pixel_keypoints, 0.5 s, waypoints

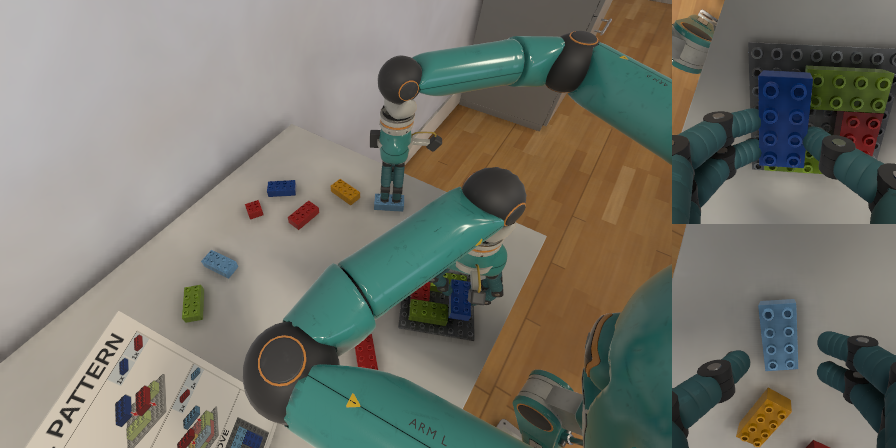R 114 -80 785, 5 64 77, -13 77 -63, 46, tips 0 -32 146, 12 31 147, -12 31 147. L 209 112 635, 10 61 78, -97 -11 20, 25, tips 0 21 144, 12 -22 146, -12 -22 146. Base. Camera 640, -5 -62 -79

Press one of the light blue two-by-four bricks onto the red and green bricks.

R556388540553441531552470537t500503500i500497500m500497500 L635551522613605517631609521t500478490i500519493m500520493
